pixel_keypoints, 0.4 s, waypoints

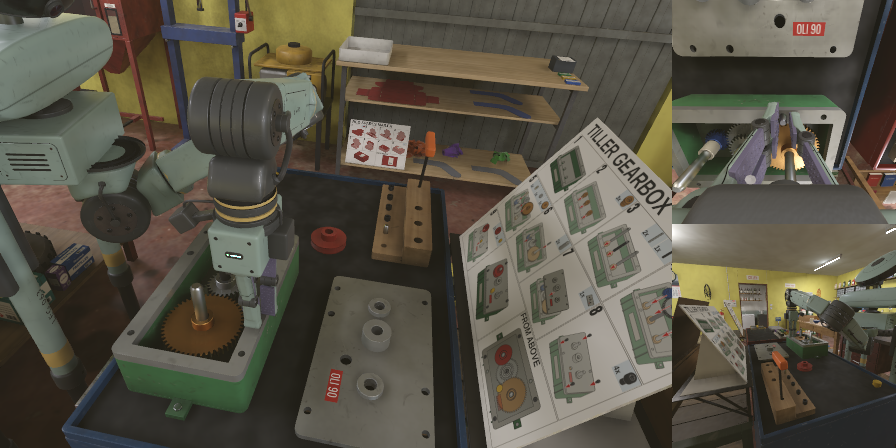R -100 106 503, -5 81 58, -17 56 -81, 13. Base. Camera 480, 6 -81 -58

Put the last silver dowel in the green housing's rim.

R413507496425605502414639491 B500500500
